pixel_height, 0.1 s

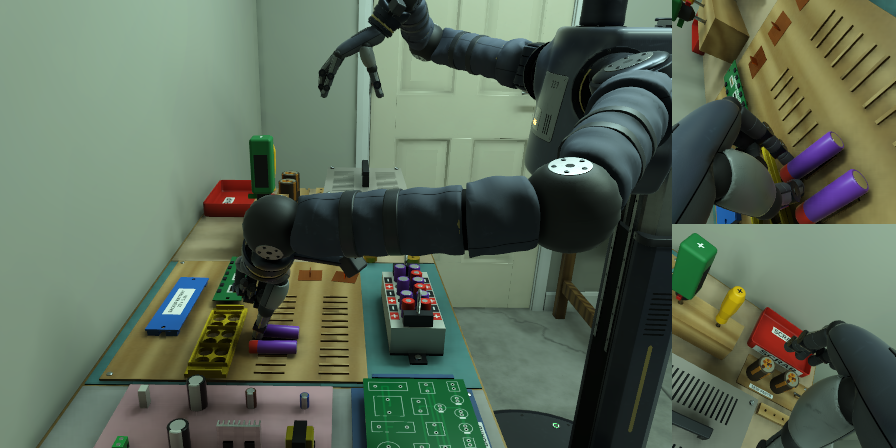R 35 143 1182, 0 100 0, -100 0 6, 96, tips 15 -12 123, 21 106 124, 4 106 125, -13 107 122, -28 104 102. L -106 411 678, -28 96 0, -1 0 -100, 6, tips 15 -31 125, 16 -60 126, 6 -44 67, -10 -41 60, -22 -40 54. Base. Camera 430, 0 35 94, 100 -1 0

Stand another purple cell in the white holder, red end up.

R351091287 L260320026500500491494t501493498i501506499m500500501r500500500l500500500 B500500500
